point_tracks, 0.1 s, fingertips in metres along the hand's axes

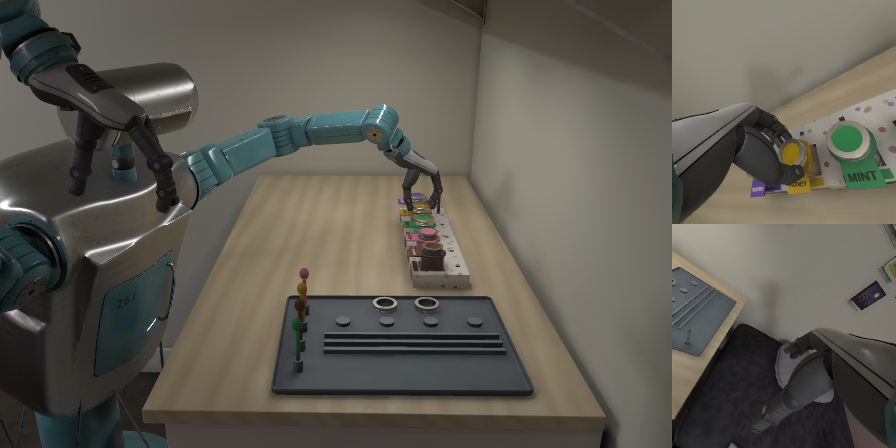R -232 -36 674, 0 93 36, 94 12 -32, 96, tips 15 -12 123, 21 106 124, 4 106 125. L 202 -48 1480, 0 93 36, -93 13 -35, 39, tips 16 -18 125, 24 -73 126, 6 -72 125. Base. Camera 566, 0 -93 -36
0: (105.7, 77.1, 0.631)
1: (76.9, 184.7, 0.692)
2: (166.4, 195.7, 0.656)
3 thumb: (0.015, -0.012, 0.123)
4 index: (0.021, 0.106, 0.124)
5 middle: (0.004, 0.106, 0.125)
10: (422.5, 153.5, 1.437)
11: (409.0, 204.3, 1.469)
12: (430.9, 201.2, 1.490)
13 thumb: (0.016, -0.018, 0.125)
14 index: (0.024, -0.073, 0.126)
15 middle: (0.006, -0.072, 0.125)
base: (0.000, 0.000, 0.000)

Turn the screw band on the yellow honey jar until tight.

0: (105.5, 77.1, 0.631)
1: (76.8, 184.8, 0.692)
2: (166.2, 195.7, 0.656)
10: (422.5, 153.9, 1.437)
11: (410.7, 202.9, 1.482)
12: (429.3, 203.4, 1.479)
13 thumb: (0.017, -0.039, 0.120)
14 index: (0.023, -0.063, 0.124)
15 middle: (0.006, -0.062, 0.122)
